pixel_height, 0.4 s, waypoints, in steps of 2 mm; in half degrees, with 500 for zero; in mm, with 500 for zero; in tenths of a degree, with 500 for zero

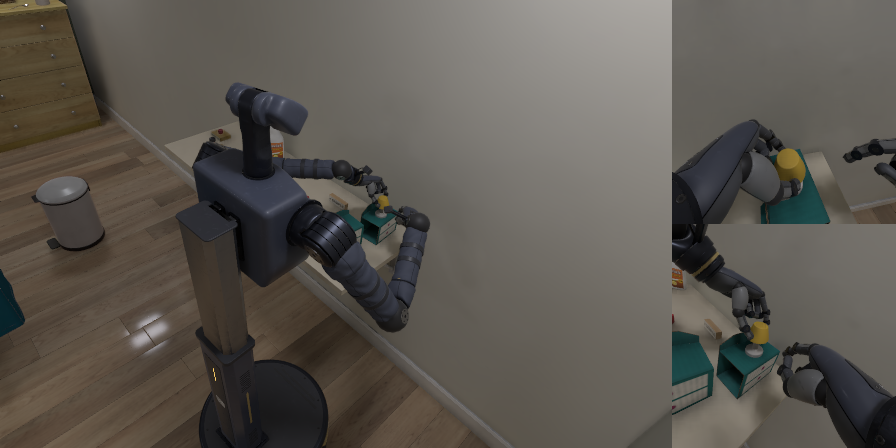R 289 976 1178, -22 92 33, 34 -25 91, 0, tips 33 78 95, 29 109 121, 5 40 64, -10 37 59, -22 38 54. L 239 964 1317, 49 83 -26, -60 10 -79, 26, tips 16 -17 125, 14 -73 125, 6 -45 62, -10 -43 56, -22 -42 51. Base. Camera 2008, 4 64 77, 100 -6 0

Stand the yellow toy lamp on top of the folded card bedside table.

R397225516t500500500i500500500m500500500r500500500l500500500 L381200522500500500485t499485497i502514497m500500500r500500500l501500500 B500500500
